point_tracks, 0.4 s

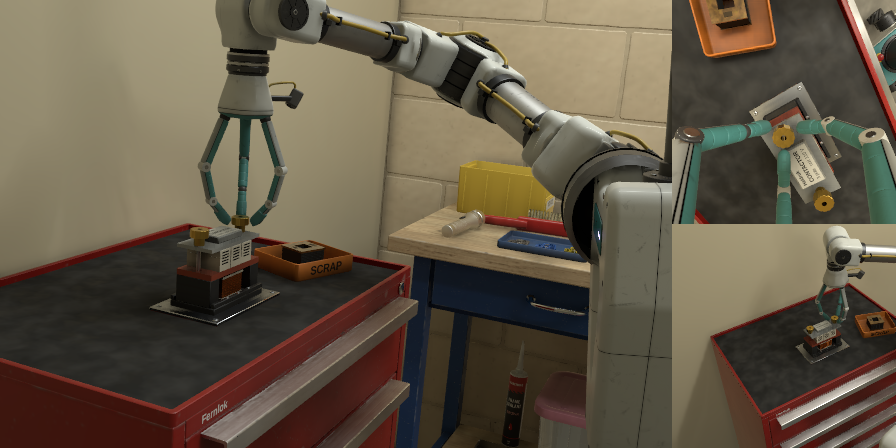R -138 -13 1230, -7 97 22, 9 23 -97, 33, tips 0 -23 199, 19 12 199, -20 11 199. Base. Camera 392, 7 -97 -22
0: (243.7, 132.0, 1.203)
1: (240.3, 210.4, 1.256)
2: (239.4, 218.4, 1.204)
3: (0.000, -0.023, 0.199)
4: (0.019, 0.012, 0.199)
5: (-0.020, 0.011, 0.199)
base: (0.000, 0.000, 0.000)

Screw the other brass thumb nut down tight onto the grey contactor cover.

0: (244.0, 133.1, 1.203)
1: (240.4, 212.1, 1.251)
2: (239.8, 218.9, 1.208)
3: (0.000, -0.018, 0.199)
4: (0.016, 0.010, 0.199)
5: (-0.016, 0.009, 0.199)
